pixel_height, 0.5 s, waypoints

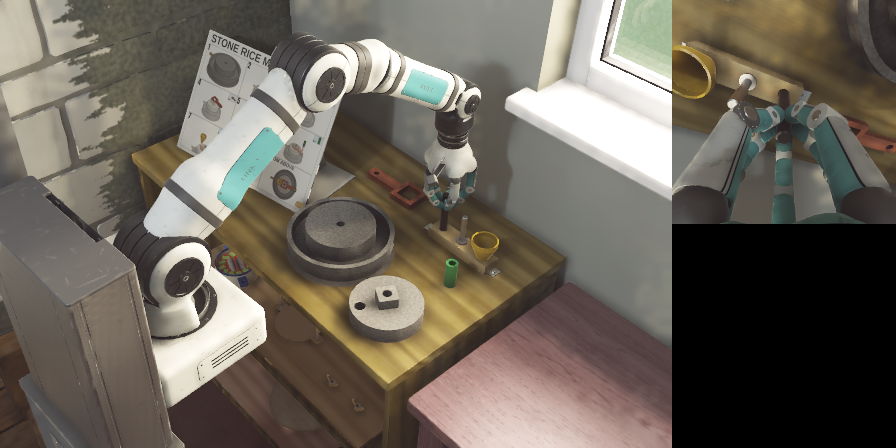R 226 1095 1337, 0 100 0, -14 0 99, 12, tips 0 -13 147, 13 -4 147, 8 11 147, -9 12 147, -13 -4 147. Base. Camera 1199, 0 66 76, 100 0 0

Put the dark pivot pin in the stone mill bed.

R420180160500500500508t500524483i466511471m479471472r521471472l534511472
